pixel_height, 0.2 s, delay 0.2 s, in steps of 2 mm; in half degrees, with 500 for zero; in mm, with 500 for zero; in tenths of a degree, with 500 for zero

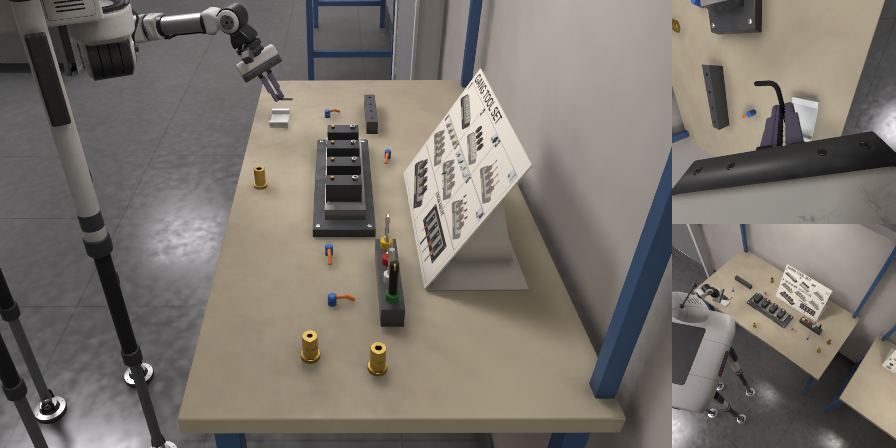R -159 658 1534, 47 87 -14, -86 42 -30, 5. Base. Camera 1610, 0 57 82, 100 0 0

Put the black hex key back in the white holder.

R272104454530521494495 B500500500
